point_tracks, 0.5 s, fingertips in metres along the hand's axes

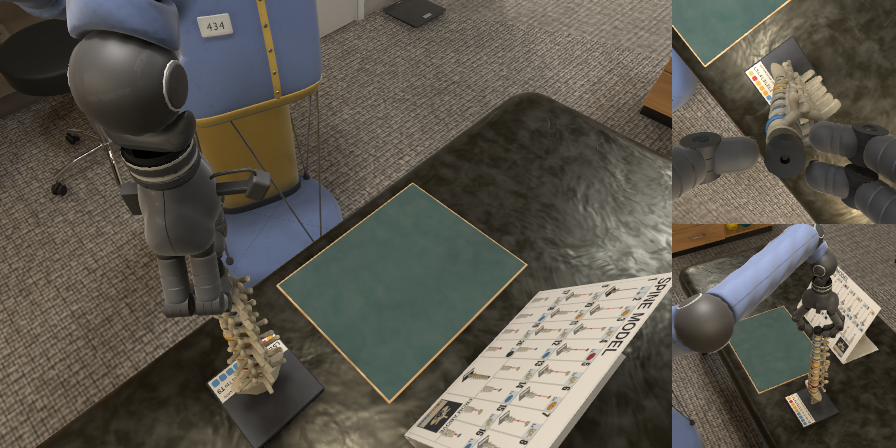R -143 57 542, 2 60 80, 6 79 -60, 32, tips 0 -28 159, 15 26 159, -15 26 160. Base. Camera 1551, -3 -61 -79
0: (184.7, 206.7, 0.447)
1: (215.3, 253.0, 0.558)
2: (211.1, 290.6, 0.527)
3 thumb: (0.000, -0.028, 0.159)
4 index: (0.015, 0.026, 0.159)
5 middle: (-0.015, 0.026, 0.160)
base: (0.000, 0.000, 0.000)

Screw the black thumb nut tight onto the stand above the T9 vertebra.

0: (184.7, 206.4, 0.446)
1: (207.8, 254.2, 0.557)
2: (219.0, 288.7, 0.528)
